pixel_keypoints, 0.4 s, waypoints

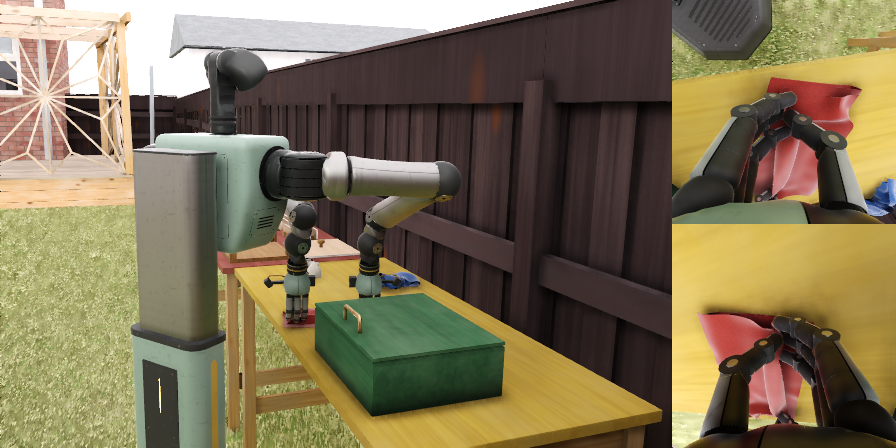R 91 276 1889, -3 94 35, 15 35 -92, 0, tips 0 -10 145, 23 -2 145, 0 6 149, -23 -1 145. L -120 275 1873, -5 94 34, -15 -34 93, 0, tips 0 8 145, 23 4 145, 0 -8 149, -23 3 145. Base. Camera 634, 1 -98 -18

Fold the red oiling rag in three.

R531580499t500508496i500500500m500489495r500500500 L460580500t500492497i500500500m500509497r500500500 B500500500
